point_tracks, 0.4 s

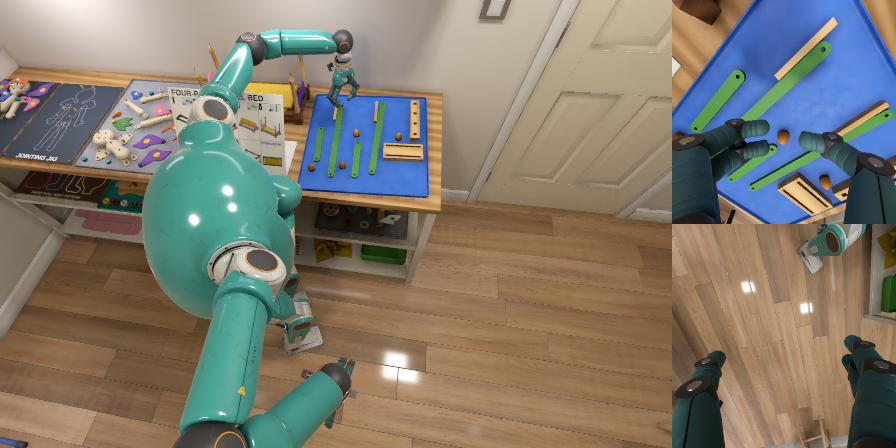R 7 423 866, 6 50 87, 32 -83 46, 126, tips 0 -75 146, 12 74 147, -12 74 147. L 32 -468 1323, 5 56 83, 79 -53 31, 28, tips 0 23 130, 12 -22 130, -12 -22 131. Base. Camera 1024, -5 -51 -86
0: (335.2, 386.7, 0.762)
1: (328.3, 422.5, 0.832)
2: (346.8, 361.4, 0.899)
3: (0.000, -0.075, 0.146)
4: (0.012, 0.074, 0.147)
5: (-0.012, 0.074, 0.147)
10: (342.5, 72.9, 1.223)
11: (348.1, 99.1, 1.330)
12: (338.4, 104.2, 1.315)
13: (0.000, 0.023, 0.130)
14: (0.012, -0.022, 0.130)
15: (-0.012, -0.022, 0.131)
base: (0.000, 0.000, 0.000)

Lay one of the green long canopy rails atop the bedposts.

0: (335.1, 386.7, 0.762)
1: (328.3, 422.4, 0.832)
2: (346.7, 361.4, 0.899)
10: (366.9, 95.7, 1.236)
11: (372.2, 121.0, 1.337)
12: (360.1, 122.5, 1.337)
15: (-0.012, -0.021, 0.130)
